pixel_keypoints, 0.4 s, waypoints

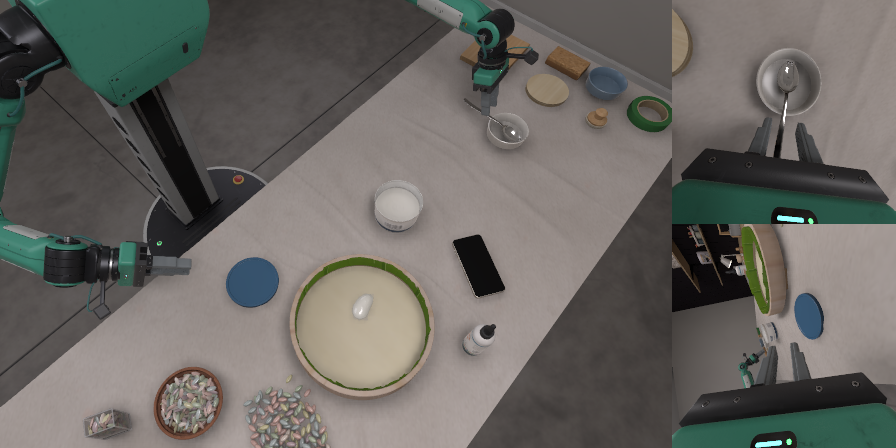R -310 88 922, 91 7 41, -39 48 78, 20. L 408 -314 1203, 19 68 71, -58 66 -48, 35. Camera 976, 0 -48 -88

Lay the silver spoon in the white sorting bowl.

R284559500 L644222457635303453649278466
